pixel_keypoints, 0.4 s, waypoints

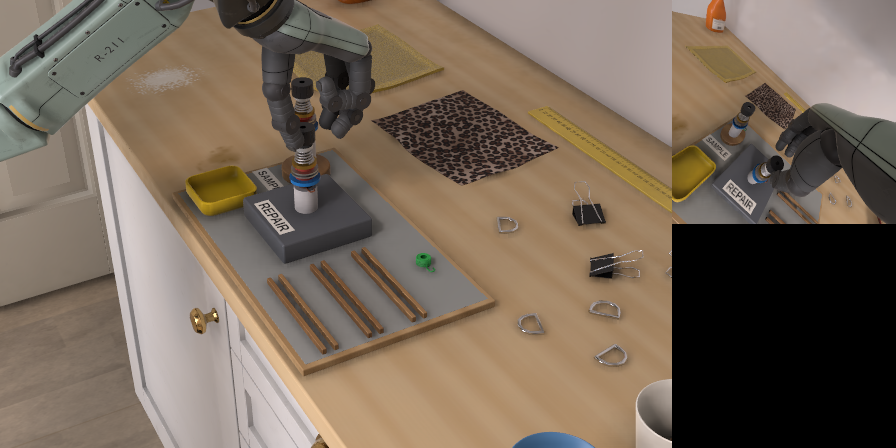R -22 -106 1124, 2 83 56, 79 -35 49, 33, tips 17 28 149, 30 80 150, 8 80 150, -14 48 79. Camera 1582, -2 -83 -56

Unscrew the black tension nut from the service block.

R463200497451366499485347495t503508499i500500500m500500500r500501499
